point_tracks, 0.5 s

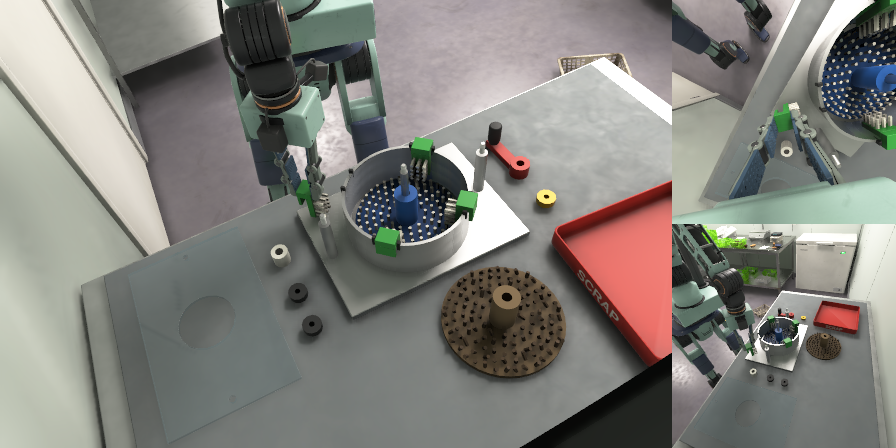R -49 -63 847, 15 58 80, 93 21 -32, 25. Base. Camera 1578, -14 -59 -80
0: (287.7, 129.5, 0.750)
1: (291.7, 181.0, 0.854)
2: (317.1, 186.1, 0.839)
base: (0.000, 0.000, 0.000)

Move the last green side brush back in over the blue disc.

0: (294.3, 72.8, 0.671)
1: (300.4, 137.6, 0.773)
2: (323.2, 141.5, 0.762)
